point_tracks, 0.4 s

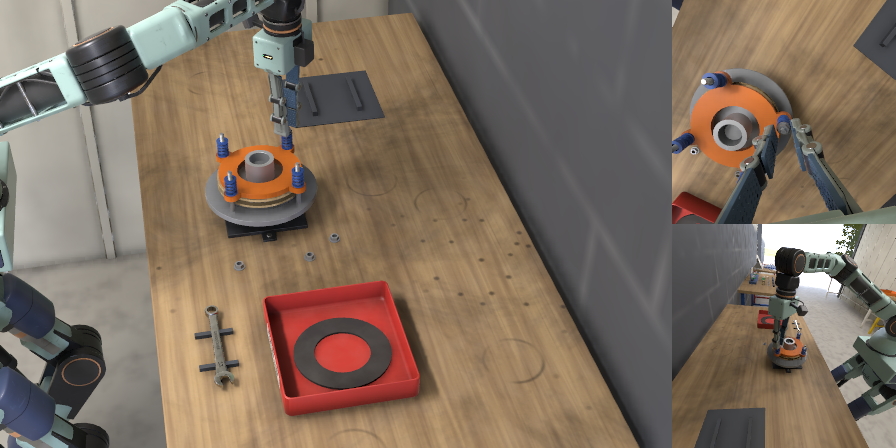R -86 -182 1952, 1 77 64, 49 -56 67, 22. Base. Camera 1231, -1 -78 -63
0: (282.9, 59.3, 1.876)
1: (279.2, 124.8, 1.938)
2: (291.7, 112.9, 1.966)
base: (0.000, 0.000, 0.000)

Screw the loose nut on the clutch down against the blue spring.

0: (283.5, 59.3, 1.877)
1: (284.4, 123.5, 1.942)
2: (286.7, 114.2, 1.964)
